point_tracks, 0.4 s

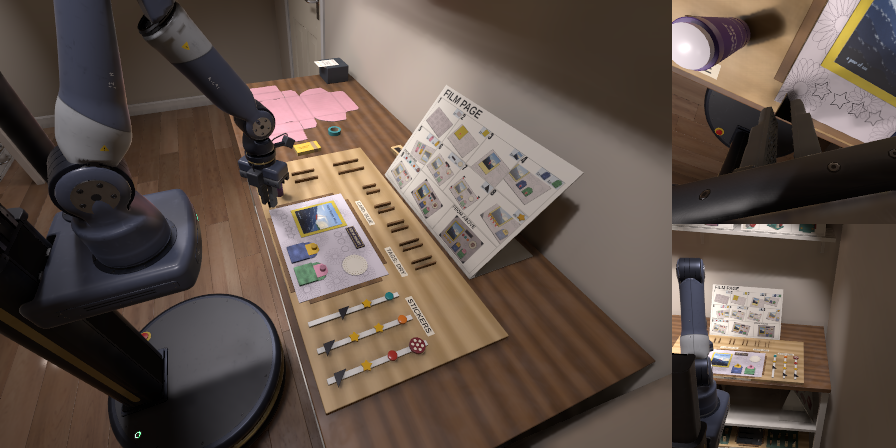R -174 -62 803, -1 70 71, 91 31 -29, 16. Base. Camera 594, 1 -70 -72
0: (261.2, 160.5, 0.718)
1: (262.7, 197.5, 0.808)
2: (274.3, 201.4, 0.798)
base: (0.000, 0.000, 0.000)

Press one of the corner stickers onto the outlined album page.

0: (262.7, 165.1, 0.728)
1: (264.6, 201.0, 0.818)
2: (274.8, 204.5, 0.809)
